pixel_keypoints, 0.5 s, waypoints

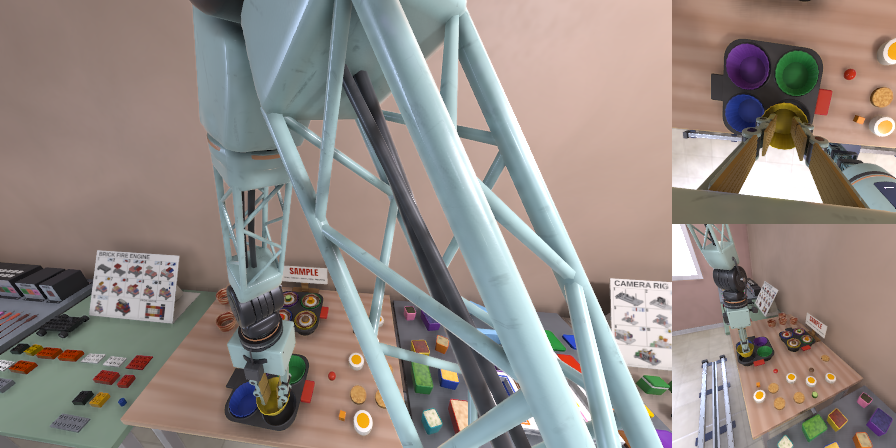R -164 448 590, -2 90 44, 99 9 -13, 36. Base. Camera 1597, 0 -90 -44

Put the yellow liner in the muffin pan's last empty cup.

R436712501430752502453758499
